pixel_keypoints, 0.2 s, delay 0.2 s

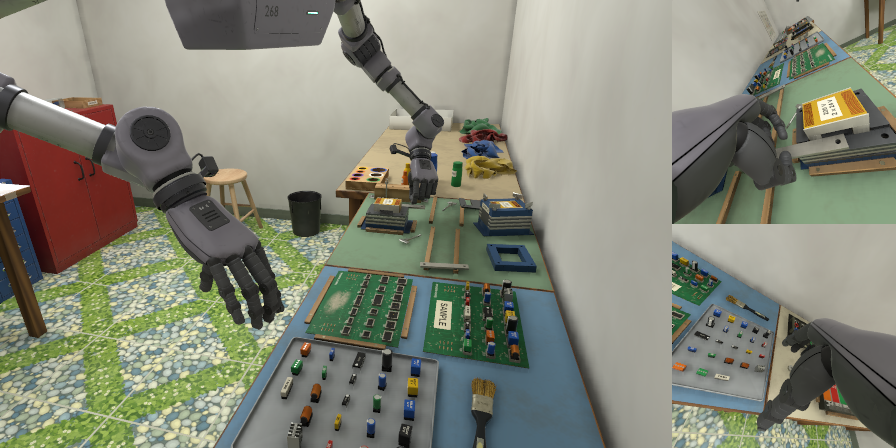R -130 95 583, 2 92 40, 86 19 -48, 96, tips 15 -12 123, 26 105 124, 5 106 125, -16 106 122, -40 102 103. L 233 -60 1323, -11 96 26, -8 -26 96, 8, tips 16 -30 108, 22 -62 109, 5 -44 74, -11 -40 66, -27 -38 59. Base. Camera 1316, -2 -92 -40

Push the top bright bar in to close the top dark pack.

R391480500t500500500 L604417484590471490592476498t500497500i500508500m500500500r500500500l500500500 B500500500
